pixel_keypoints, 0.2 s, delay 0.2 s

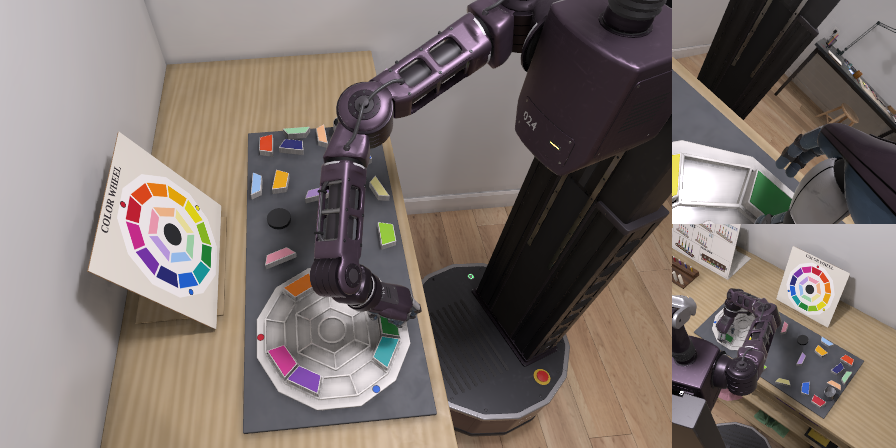R 98 164 919, 2 59 81, 100 -9 4, 44, tips 12 11 104, 20 67 105, 5 68 105, -8 34 50, -18 34 44. Base. Camera 893, -2 -59 -81

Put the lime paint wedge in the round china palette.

R555505558534562552570557552t500499500i500501500m500500500r500500504l500499505 B500500500
